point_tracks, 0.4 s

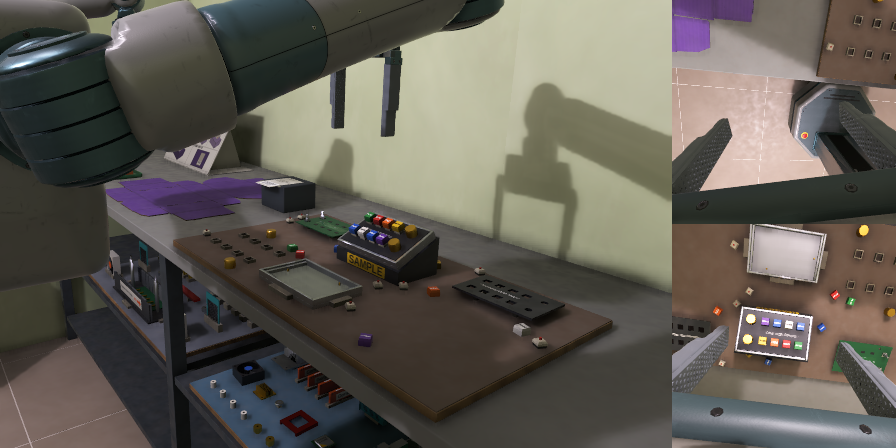R 46 -178 990, -3 96 27, -61 -23 76, 128. L -444 -241 1230, 4 99 15, 80 6 -60, 128. Base. Camera 397, 3 -96 -28
0: (363.3, 55.1, 0.957)
1: (388.7, 128.8, 0.935)
2: (335.4, 120.7, 1.046)
10: (131.5, 60.1, 1.212)
11: (156.9, 113.4, 1.186)
12: (118.3, 117.2, 1.274)
base: (0.000, 0.000, 0.000)

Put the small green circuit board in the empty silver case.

0: (363.3, 55.1, 0.958)
1: (388.7, 128.8, 0.935)
2: (335.4, 120.8, 1.046)
10: (135.7, 83.5, 1.203)
11: (160.7, 135.9, 1.170)
12: (121.3, 141.2, 1.258)
